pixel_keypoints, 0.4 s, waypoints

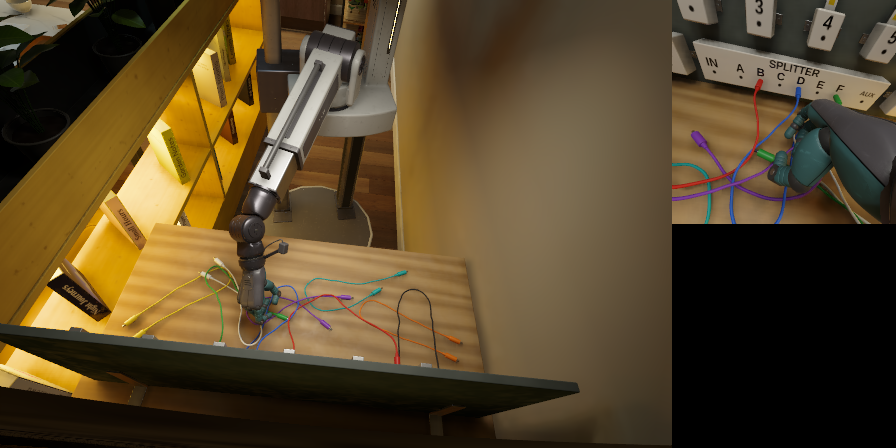R -164 227 875, 35 65 68, -29 76 -58, 8, tips 17 29 104, 18 67 105, 7 37 87, -9 31 78, -18 32 71. Base. Camera 899, 9 -58 -81

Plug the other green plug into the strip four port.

R425602534446631529443642535t500500499i499500499m500500500r500500499l500500500 B500500500
